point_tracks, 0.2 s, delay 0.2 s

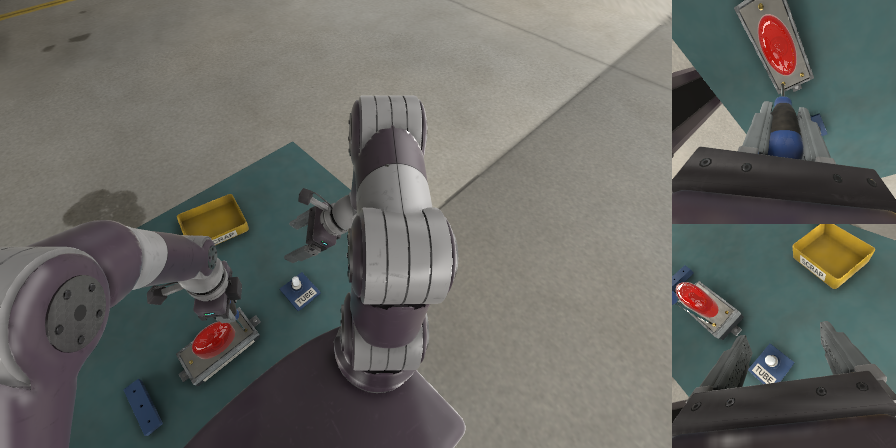R -102 40 801, -73 36 58, 5 -82 57, 85. L -225 176 684, -1 56 83, -10 -82 56, 30. Base. Camera 857, 0 -58 -82
0: (328.7, 221.7, 0.731)
1: (290.6, 258.7, 0.771)
2: (295.7, 221.9, 0.831)
10: (209.5, 283.9, 0.585)
11: (227.9, 296.2, 0.698)
12: (225.8, 319.5, 0.670)
base: (0.000, 0.000, 0.000)

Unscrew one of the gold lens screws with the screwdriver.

0: (328.8, 221.7, 0.731)
1: (290.7, 258.7, 0.771)
2: (295.7, 221.9, 0.831)
10: (209.7, 283.4, 0.585)
11: (236.1, 300.5, 0.693)
12: (219.1, 313.3, 0.677)
